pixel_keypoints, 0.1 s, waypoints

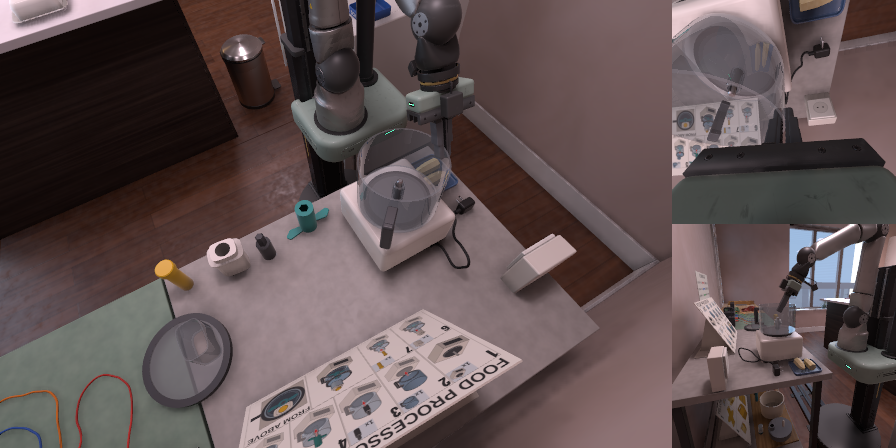R 207 -143 639, 22 81 55, 92 -36 16, 4. Base. Camera 747, -6 -48 -87

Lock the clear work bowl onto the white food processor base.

R606296497602394496611391494 B500500500
